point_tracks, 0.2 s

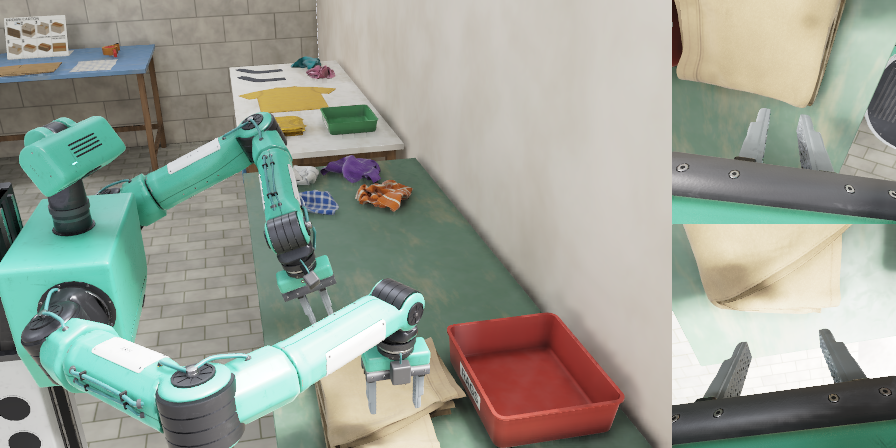R 105 318 1151, 3 89 45, 99 -10 14, 70. L -32 189 1353, 30 83 47, -94 34 0, 28. Base. Camera 968, -3 -89 -45
0: (394.4, 347.0, 1.097)
1: (369.0, 405.0, 1.145)
2: (418.0, 397.9, 1.157)
10: (301.1, 267.8, 1.296)
11: (309.0, 317.2, 1.353)
12: (330.6, 309.3, 1.353)
base: (0.000, 0.000, 0.000)

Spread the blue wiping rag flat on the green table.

0: (394.4, 347.1, 1.097)
1: (369.0, 405.1, 1.145)
2: (417.9, 398.0, 1.157)
10: (301.0, 267.8, 1.296)
11: (308.9, 317.3, 1.353)
12: (330.6, 309.4, 1.353)
base: (0.002, 0.013, 0.000)
